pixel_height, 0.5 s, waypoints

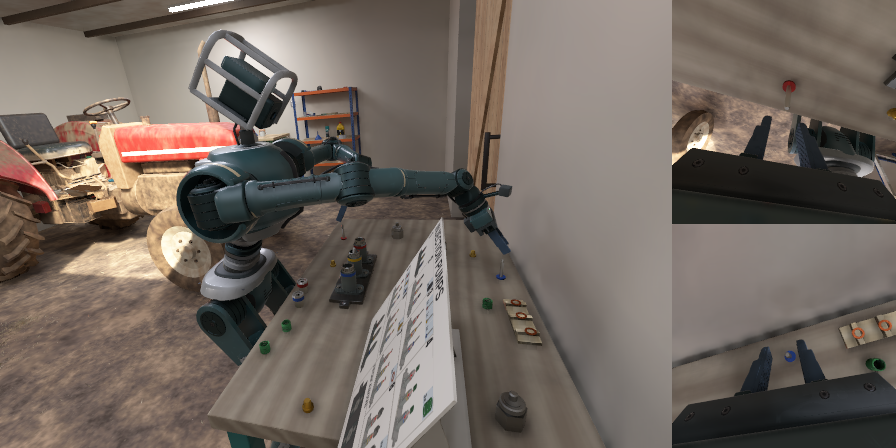R 409 396 783, 55 81 -19, -33 0 -94, 35. L -19 402 1139, -41 91 6, -17 -1 -99, 35. Base. Camera 495, -3 35 93, 100 9 0

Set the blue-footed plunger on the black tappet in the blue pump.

R501256065501499500500 L340215093500500500500
